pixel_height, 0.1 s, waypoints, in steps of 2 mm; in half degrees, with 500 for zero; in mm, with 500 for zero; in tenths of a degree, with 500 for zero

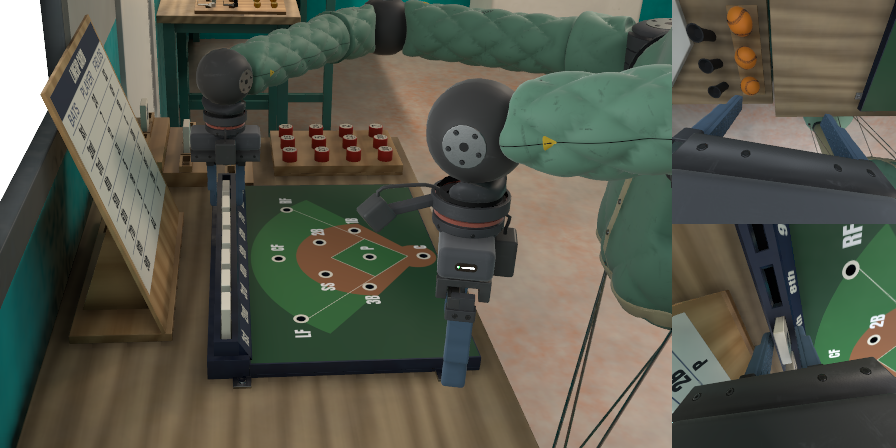R -158 644 1349, 0 100 0, 99 0 11, 31. L 131 476 710, 0 100 0, 13 0 99, 110. Base. Camera 1538, 2 45 89, 100 -4 0

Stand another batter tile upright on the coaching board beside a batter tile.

R225190453500499500500 L454335531500500500500 B500500500
